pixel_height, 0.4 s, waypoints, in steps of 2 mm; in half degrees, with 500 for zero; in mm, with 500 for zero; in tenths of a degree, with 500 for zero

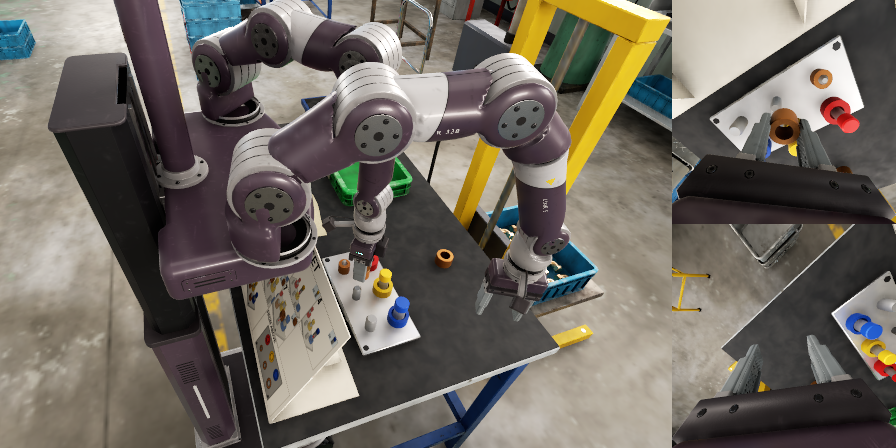R 364 680 461, 0 100 -1, -98 1 18, 63. L 103 751 610, 0 100 0, 38 0 93, 37. Base. Camera 1660, 4 70 71, 100 -5 0

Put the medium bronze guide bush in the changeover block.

R497308490 L359282441500500499490 B500500500
